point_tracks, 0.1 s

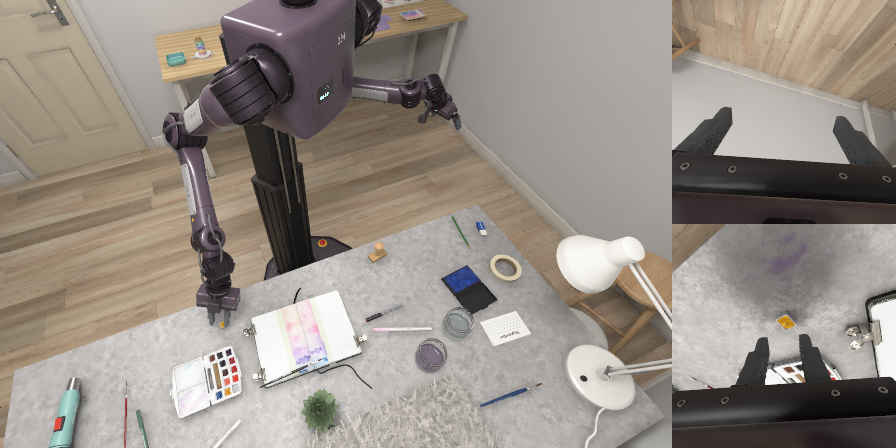R -346 289 1022, -15 85 50, 99 13 6, 32. L 419 -399 1311, 48 25 84, -61 -60 52, 110. Base. Camera 1776, -1 -61 -79
0: (217.6, 289.9, 0.962)
1: (209.7, 319.3, 1.020)
2: (227.4, 321.3, 1.024)
10: (437.7, 101.3, 1.210)
11: (432.1, 111.1, 1.345)
12: (458.5, 126.1, 1.277)
base: (0.000, 0.000, 0.000)

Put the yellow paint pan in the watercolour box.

0: (215.4, 289.7, 0.958)
1: (209.4, 320.3, 1.016)
2: (227.7, 319.7, 1.025)
